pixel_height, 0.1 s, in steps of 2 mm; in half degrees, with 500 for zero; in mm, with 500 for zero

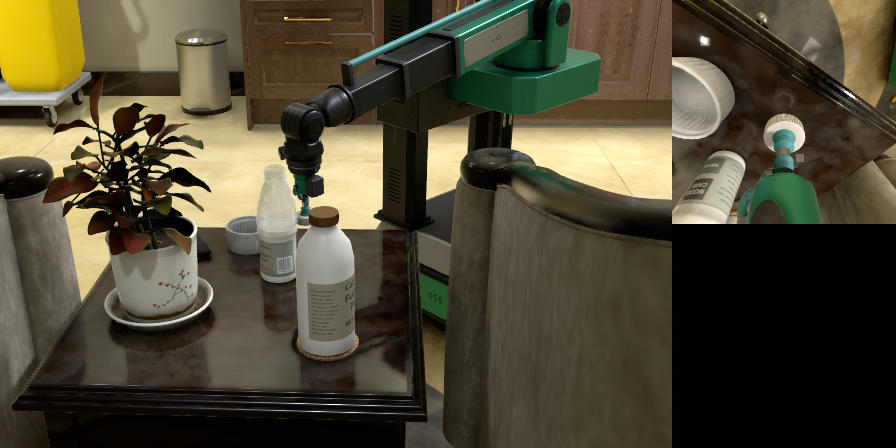R -71 681 1522, 0 100 0, 75 0 66, 0. Camera 1202, -1 42 91, 100 2 0

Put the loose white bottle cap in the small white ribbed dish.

R305213262
